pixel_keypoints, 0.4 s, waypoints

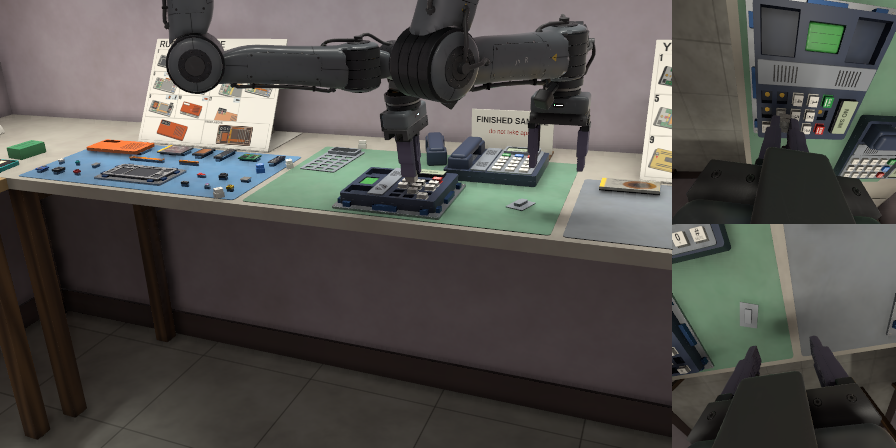R 396 -112 1264, 6 92 38, 91 11 -40, 71. L 145 -107 1363, 15 90 40, 49 -42 76, 13. Base. Camera 494, -6 -93 -38

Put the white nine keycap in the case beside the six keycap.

R722307500 L581340491590425492586434494 B500500500
